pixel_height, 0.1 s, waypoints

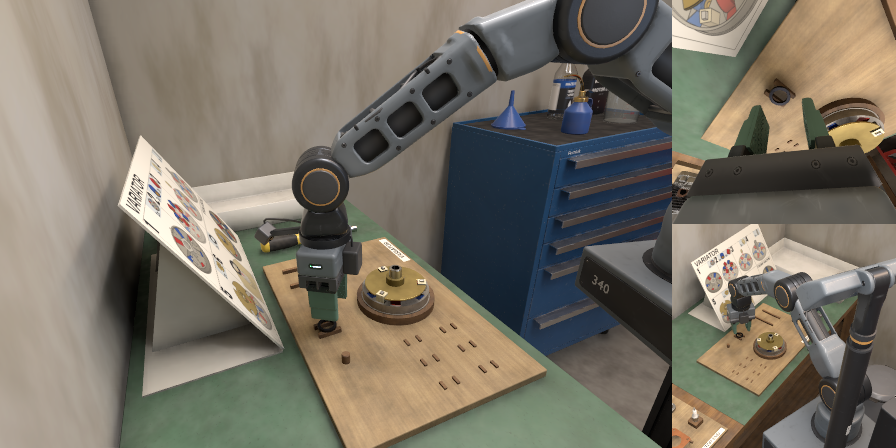R -27 337 461, 0 100 0, 25 0 97, 43. Camera 403, -2 42 91, 100 5 0

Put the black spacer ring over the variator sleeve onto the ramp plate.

R325307055500502500500
